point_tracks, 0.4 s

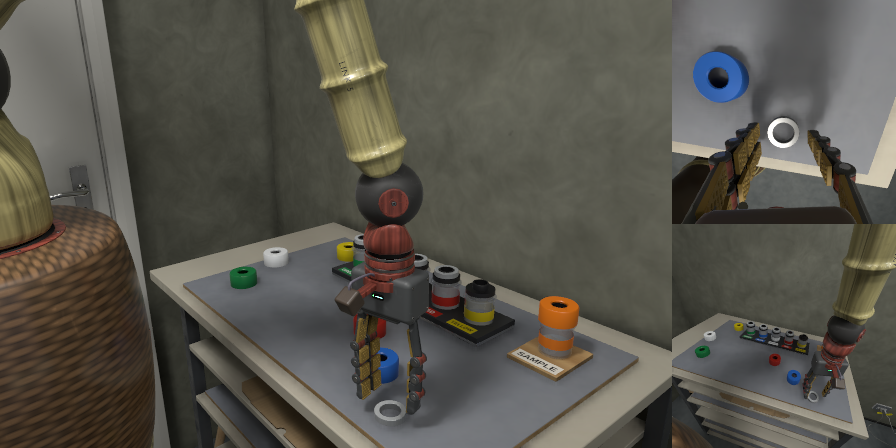R 75 227 757, 4 95 32, 77 17 -61, 60. Base. Camera 1360, -3 -95 -31
0: (388.9, 309.3, 0.719)
1: (366.1, 377.5, 0.782)
2: (414.5, 398.4, 0.733)
base: (0.000, 0.000, 0.000)

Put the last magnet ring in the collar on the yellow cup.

0: (388.8, 322.0, 0.726)
1: (373.0, 391.8, 0.781)
2: (406.6, 406.8, 0.746)
